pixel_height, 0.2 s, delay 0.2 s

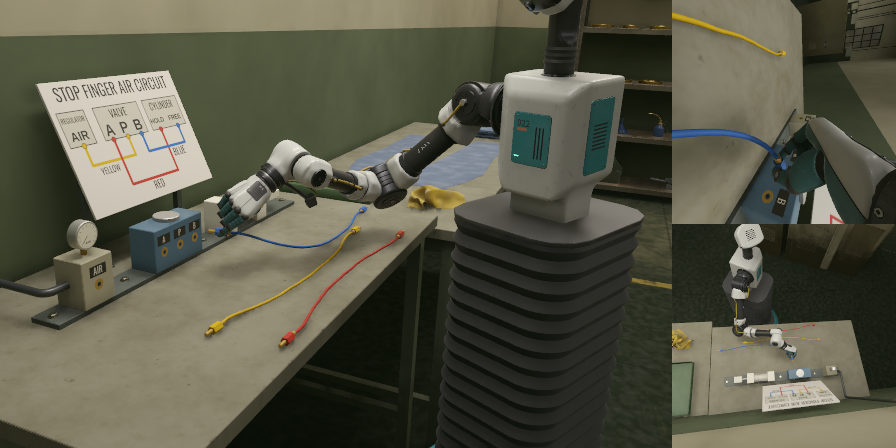R -239 466 1340, -68 72 16, -21 2 -98, 5, tips 16 32 124, 16 58 125, 6 45 63, -10 43 56, -22 42 51. Base. Camera 557, 1 31 95, 100 -3 0

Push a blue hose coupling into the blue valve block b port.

R219226094501523500495t502519494i503482493r500500500l500500500 B500500500
